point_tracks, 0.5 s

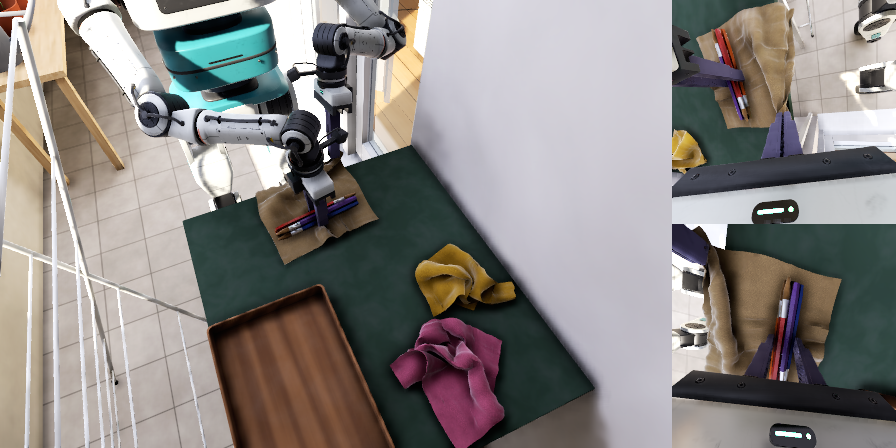R -42 -23 955, 8 56 83, 49 70 -52, 37. L -5 -178 1010, 3 81 59, -35 -54 76, 2. Base. Camera 784, -3 -57 -82
0: (310.3, 180.0, 0.856)
1: (311.5, 204.9, 0.970)
2: (322.9, 221.6, 0.940)
10: (331.3, 103.3, 0.939)
11: (331.3, 149.2, 1.018)
12: (334.4, 152.8, 1.002)
base: (0.000, 0.000, 0.000)

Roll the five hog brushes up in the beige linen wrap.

0: (310.3, 180.7, 0.857)
1: (311.8, 205.8, 0.970)
2: (322.7, 221.8, 0.942)
10: (333.2, 109.6, 0.959)
11: (327.9, 148.1, 1.055)
12: (333.2, 156.2, 1.032)
